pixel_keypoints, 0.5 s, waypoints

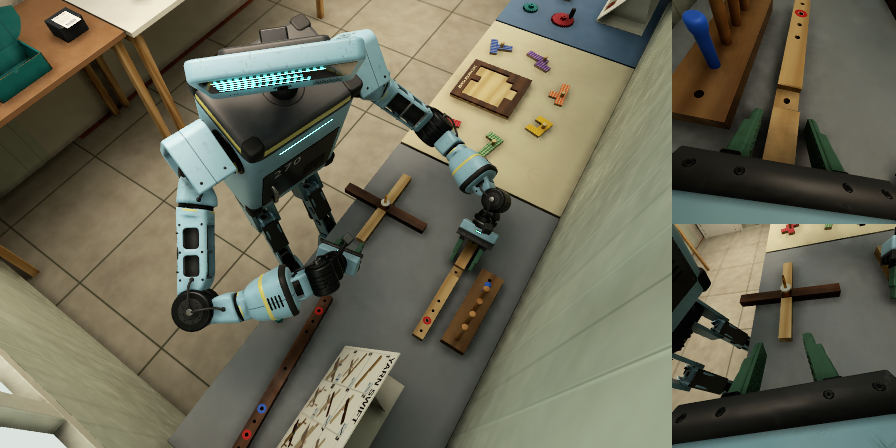R 43 55 1219, 36 -35 86, 91 34 -24, 46. L 386 115 1331, -41 88 24, -82 -47 32, 52. Base. Camera 1240, -4 -50 -86

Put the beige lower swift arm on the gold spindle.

R499555500504522500525534500 L643503500620551495629558505
